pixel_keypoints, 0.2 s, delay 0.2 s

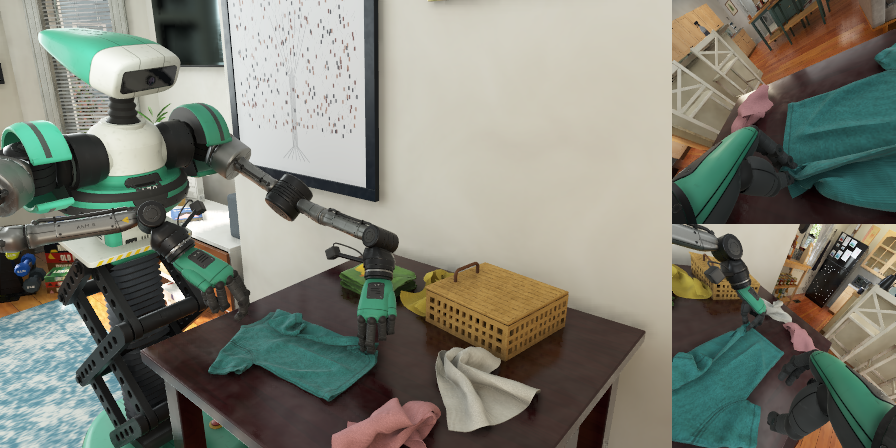R -207 163 1004, 14 89 44, 89 7 -44, 45, tips 15 17 125, 24 77 125, 6 77 125, -10 40 66, -21 39 59. L 68 251 1080, 3 95 31, 17 -31 93, 0, tips 14 -39 125, 26 -48 125, 7 -52 126, -10 -41 57, -22 -41 52. Camera 1352, -3 -95 -32

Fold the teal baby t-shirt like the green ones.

R376545500377621501406629499t500500500i500500500m500500500r500500500l500500500 L528599485528675486527683486t503478492i495509496m499509495r499499499l500500500
